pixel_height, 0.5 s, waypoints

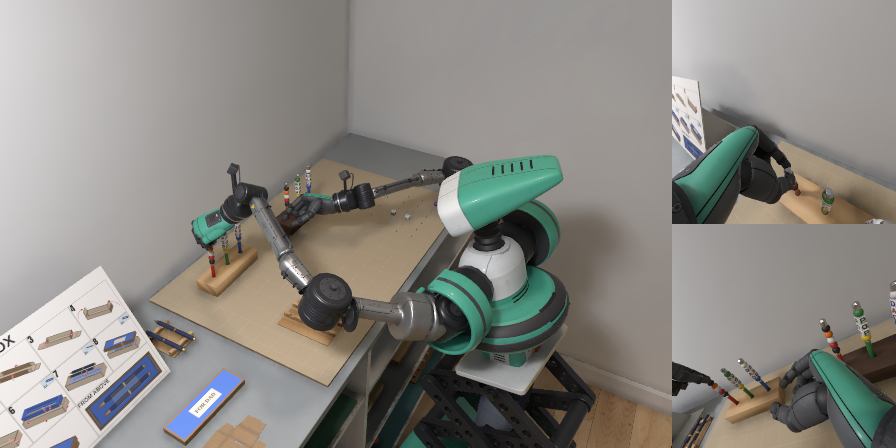R -122 961 1349, -71 36 -61, -65 -1 76, 11, tips 15 28 124, 15 66 126, 6 43 74, -10 40 66, -21 39 60. L -324 921 1204, -14 92 38, 94 0 35, 1, tips 15 -35 124, 16 -57 126, 7 -45 63, -10 -42 56, -22 -42 51. Base. Camera 1092, 0 58 81, 100 -1 0

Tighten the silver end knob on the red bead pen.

R290219132t500500500i500499500m500500499r500500500l500500500 L207239170500500500499t501496499i501505498m500501500r500500500l501501501 B500500500
